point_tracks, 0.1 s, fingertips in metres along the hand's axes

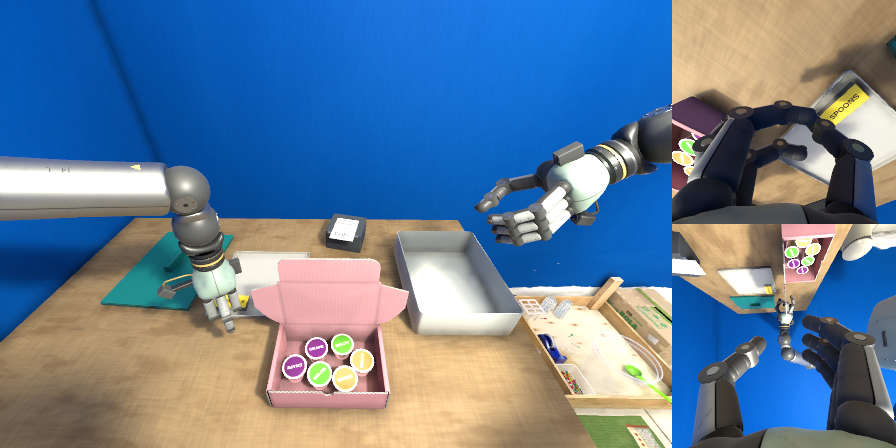R 261 -14 446, -82 46 34, 0 60 -80, 42, tips 0 -31 145, 23 29 147, 0 29 147, -23 29 147. L -246 197 605, 0 84 54, -51 -46 73, 59, tips 0 34 144, 23 18 116, 0 -43 147, -23 19 115. Base. Camera 616, 0 -81 -59
0: (575.1, 176.7, 0.405)
1: (484.9, 204.3, 0.471)
2: (502.8, 226.0, 0.421)
3 thumb: (0.000, -0.031, 0.145)
4 index: (0.023, 0.029, 0.147)
5 middle: (0.000, 0.029, 0.147)
6 ring: (-0.023, 0.029, 0.147)
10: (211.5, 271.2, 0.540)
11: (221.2, 299.7, 0.633)
12: (228.7, 324.4, 0.576)
13 thumb: (0.000, 0.034, 0.144)
14 index: (0.023, 0.018, 0.116)
15 middle: (0.000, -0.043, 0.147)
16 ring: (-0.023, 0.019, 0.115)
base: (0.000, 0.000, 0.000)

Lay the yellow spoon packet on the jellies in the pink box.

0: (574.9, 176.6, 0.406)
1: (484.8, 204.2, 0.471)
2: (502.7, 225.9, 0.422)
4 index: (0.023, 0.029, 0.146)
5 middle: (0.000, 0.029, 0.146)
6 ring: (-0.023, 0.029, 0.146)
10: (212.3, 263.2, 0.561)
11: (224.6, 290.6, 0.657)
12: (225.9, 315.9, 0.595)
13 thumb: (0.000, 0.034, 0.145)
14 index: (0.023, 0.019, 0.116)
16 ring: (-0.023, 0.019, 0.116)
